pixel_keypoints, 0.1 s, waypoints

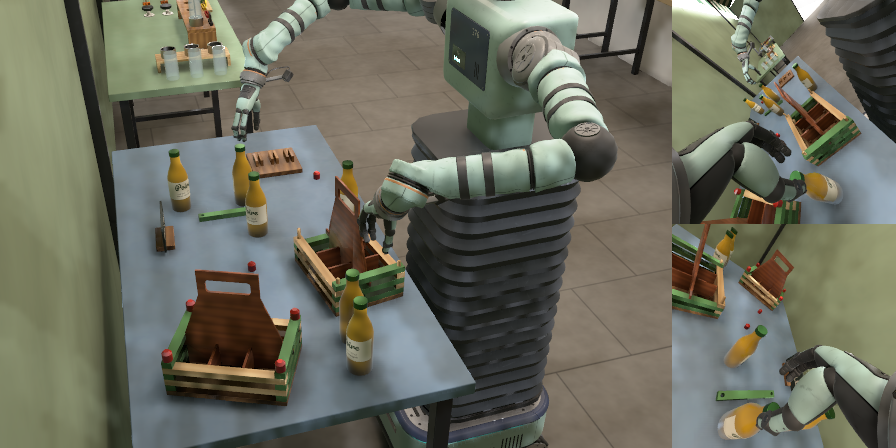R -217 -231 1848, 0 84 54, -43 49 -76, 54, tips 13 6 105, 18 72 105, 3 73 106. L 79 33 1378, 1 84 54, 54 46 -71, 34, tips 13 -16 105, 18 -62 106, 4 -63 106. Base. Camera 1019, -1 -84 -54

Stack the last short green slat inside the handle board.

R399301511411360508395374513t500500500i500500500m500500500 L543443500550537498532515501t500500500i500500500m500500500
